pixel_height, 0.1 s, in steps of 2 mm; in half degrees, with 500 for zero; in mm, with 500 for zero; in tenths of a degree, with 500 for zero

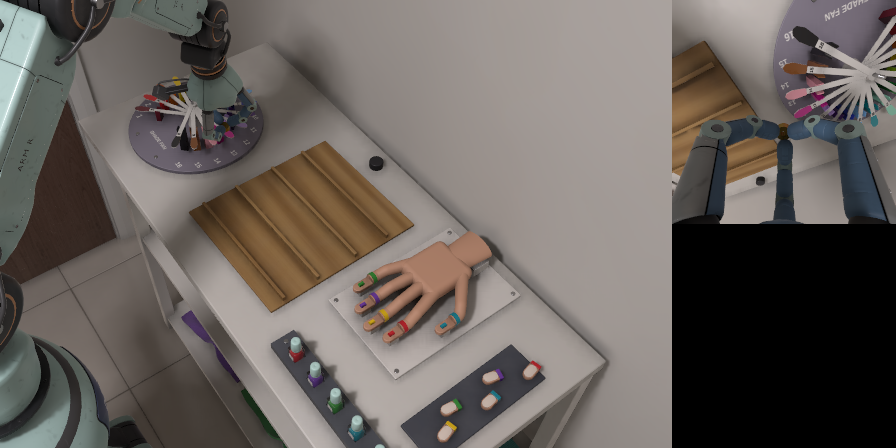R -198 924 994, 4 99 12, 29 -13 95, 12, tips 0 -14 133, 11 6 133, -12 8 132. Base. Camera 1829, 0 77 64, 100 0 0

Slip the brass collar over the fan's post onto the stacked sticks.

R223125452500500500488t500502499i496498498m504498497 B500532500
